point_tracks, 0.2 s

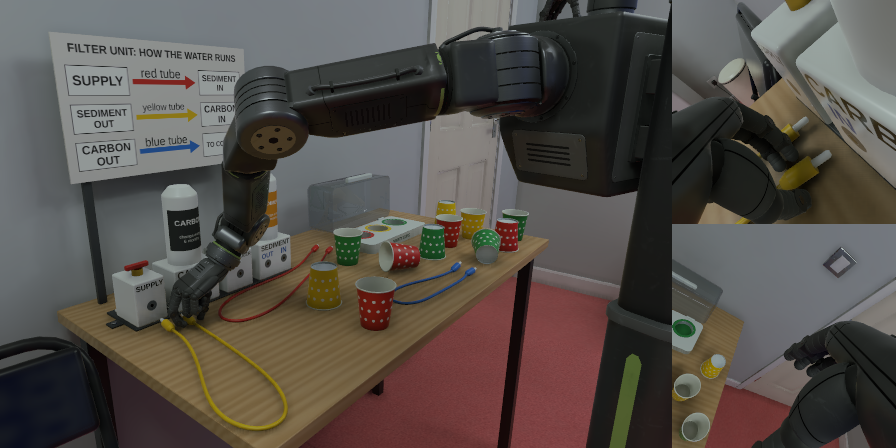R 541 -481 1154, -1 96 27, -55 -23 80, 81, tips 13 -10 103, 18 89 104, 3 90 105, -11 90 102, -24 88 86. L -267 171 876, -12 93 34, 73 -15 67, 23, tips 12 -21 105, 20 -57 105, 5 -57 105, -8 -34 56, -18 -33 50. Base. Camera 418, 1 -96 -27
0: (564.8, -30.2, 1.122)
1: (578.0, 22.2, 1.113)
2: (539.6, 26.7, 1.194)
3: (0.013, -0.010, 0.103)
4: (0.018, 0.089, 0.104)
5: (0.003, 0.090, 0.105)
6: (-0.011, 0.090, 0.102)
7: (-0.024, 0.088, 0.086)
10: (191.4, 256.9, 0.835)
11: (200.9, 312.9, 0.891)
12: (179.0, 319.4, 0.862)
13: (0.012, -0.021, 0.105)
14: (0.020, -0.057, 0.105)
15: (0.005, -0.057, 0.105)
16: (-0.008, -0.034, 0.056)
17: (-0.018, -0.033, 0.050)
base: (0.000, 0.000, 0.000)

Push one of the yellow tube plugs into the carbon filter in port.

0: (565.0, -30.2, 1.122)
1: (578.1, 22.2, 1.113)
2: (539.7, 26.6, 1.194)
10: (191.8, 258.6, 0.836)
11: (201.3, 314.3, 0.892)
12: (179.2, 320.9, 0.863)
14: (0.020, -0.058, 0.105)
16: (-0.009, -0.034, 0.055)
